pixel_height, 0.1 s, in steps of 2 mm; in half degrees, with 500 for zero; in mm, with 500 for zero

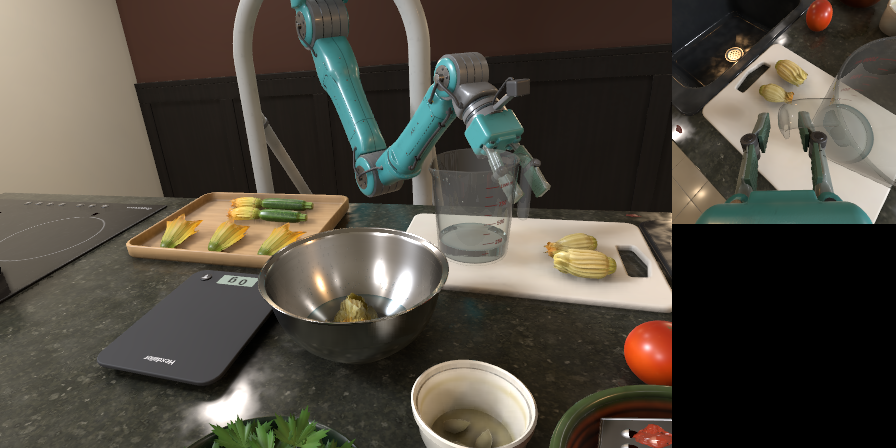R 268 252 656, 26 67 -70, -93 -1 -36, 37. Camera 1243, -4 40 92, 100 10 0

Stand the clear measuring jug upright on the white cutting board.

R518172505
